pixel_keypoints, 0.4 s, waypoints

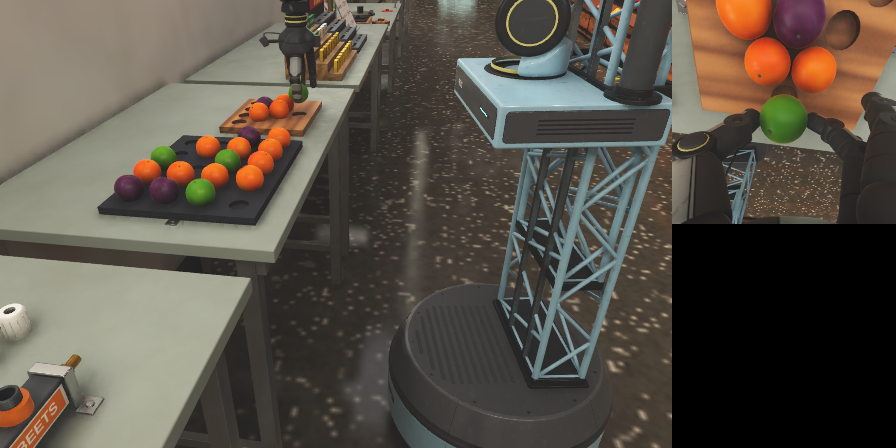R -105 -386 1466, 2 86 51, 6 -50 86, 51, tips 0 -39 176, 30 97 176, 0 35 178, -30 95 176. Camera 1318, -2 -86 -51

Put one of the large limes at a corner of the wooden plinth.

R462237502462305507464297498t500507498i500500500m500489498r500500500
